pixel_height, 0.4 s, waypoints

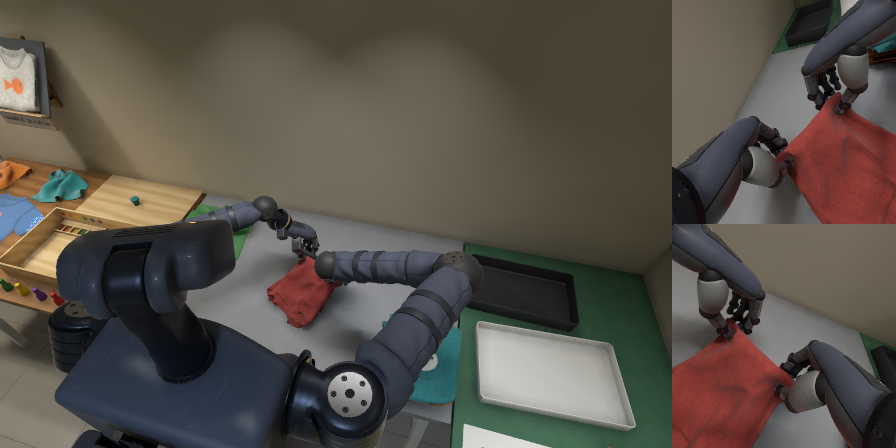R -29 939 672, -20 98 1, 49 9 87, 4, tips 18 39 123, 22 60 126, 5 58 125, -13 54 122, -28 55 109. L -111 940 762, -1 98 -20, -92 -9 -38, 4, tips 17 -41 122, 21 -61 126, 4 -59 125, -13 -55 122, -28 -56 109. Base. Camera 1020, -1 72 69, 100 2 0

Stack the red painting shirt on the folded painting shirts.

R330278083500500500496t499519492i499484494m500493497r500499500l500500500 L305255081500500500496t501481492i500516495m500507497r500501500l500501500 B500500500
